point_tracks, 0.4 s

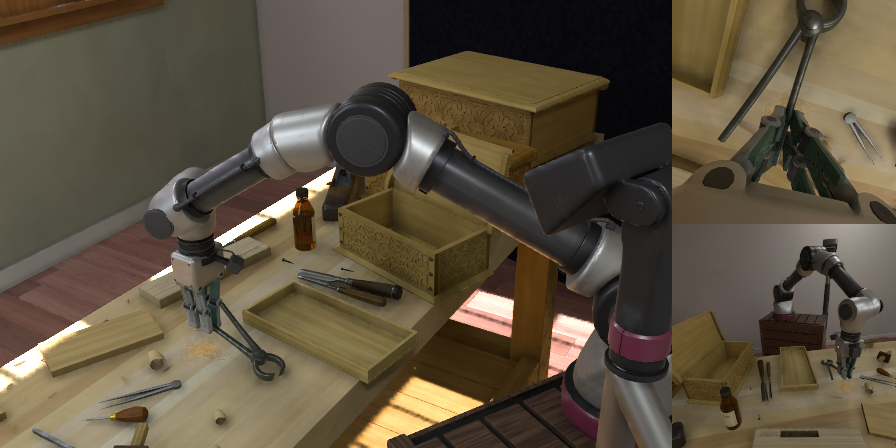R -239 172 1394, 1 89 46, -54 39 -74, 9. Camera 831, -4 -90 -44
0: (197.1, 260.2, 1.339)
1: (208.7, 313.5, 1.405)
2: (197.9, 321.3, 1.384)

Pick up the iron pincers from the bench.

0: (199.4, 258.6, 1.328)
1: (206.4, 312.8, 1.393)
2: (199.3, 318.2, 1.378)
